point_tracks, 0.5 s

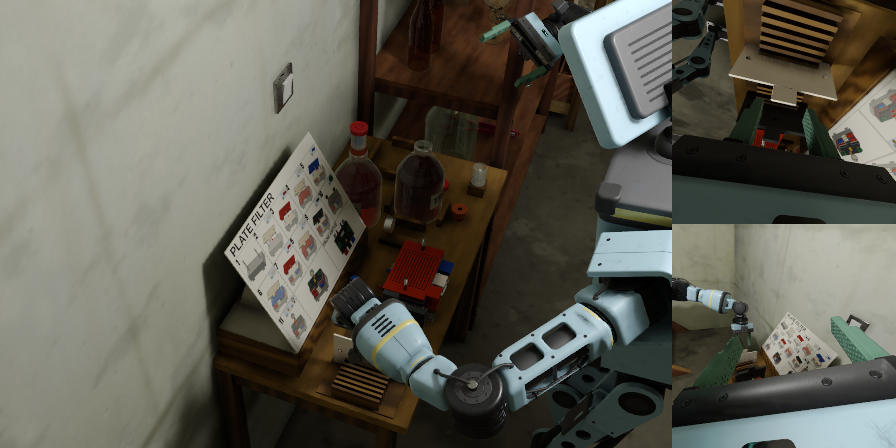R 350 -344 1712, -81 47 -36, -56 -81 20, 110. L 67 228 1719, 15 40 91, -93 -26 27, 50. Base. Camera 1544, 0 -71 -71
0: (543.6, 36.0, 1.755)
1: (521.3, 82.0, 1.698)
2: (484.1, 34.3, 1.725)
10: (359.9, 315.2, 1.610)
11: (351.5, 327.1, 1.728)
12: (382.8, 336.9, 1.710)
base: (0.000, 0.000, 0.000)

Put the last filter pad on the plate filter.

0: (543.8, 35.9, 1.755)
1: (521.5, 81.9, 1.698)
2: (484.3, 34.2, 1.724)
10: (361.2, 317.7, 1.622)
11: (352.5, 329.3, 1.740)
12: (383.7, 339.1, 1.722)
